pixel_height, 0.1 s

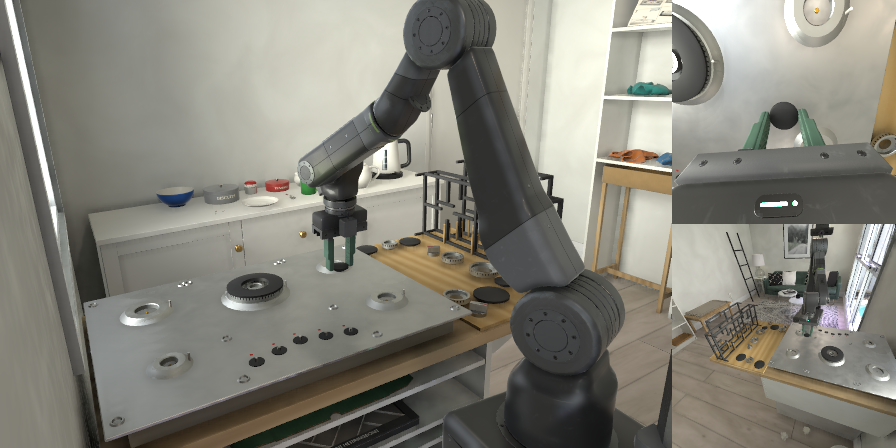R -7 403 1008, -4 100 8, 87 0 49, 38. Base. Camera 519, -1 30 95, 100 4 0

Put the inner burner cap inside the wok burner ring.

R313262116500500501489 B500500500
